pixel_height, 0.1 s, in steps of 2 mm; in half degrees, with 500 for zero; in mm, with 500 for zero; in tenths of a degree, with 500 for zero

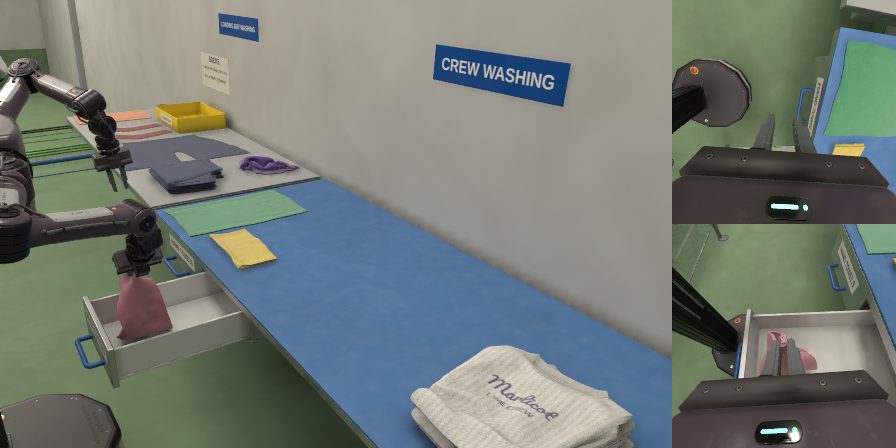R -522 717 1347, -40 70 60, 82 -2 58, 8. L -696 637 1781, 12 99 8, 83 -14 54, 25. Base. Camera 1629, 1 39 92, 100 -2 0

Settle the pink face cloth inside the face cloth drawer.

R130257472502500502498 L119185496500500500500 B500500500
